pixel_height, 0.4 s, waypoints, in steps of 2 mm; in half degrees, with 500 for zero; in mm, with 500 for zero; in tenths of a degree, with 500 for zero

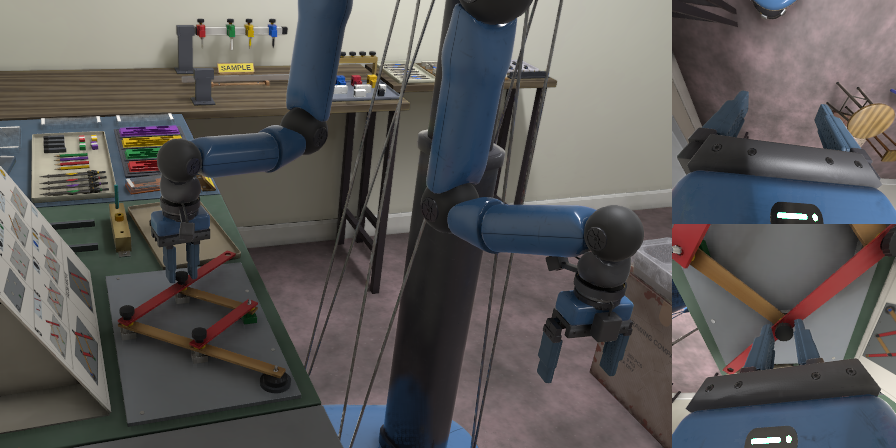R -231 735 1215, 0 100 0, -88 0 -47, 30. L 405 666 904, 0 100 0, 97 0 25, 94. Base. Camera 1604, 3 45 89, 100 -7 0

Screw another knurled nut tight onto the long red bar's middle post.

R181271435500398500500 L577367469 B500500500
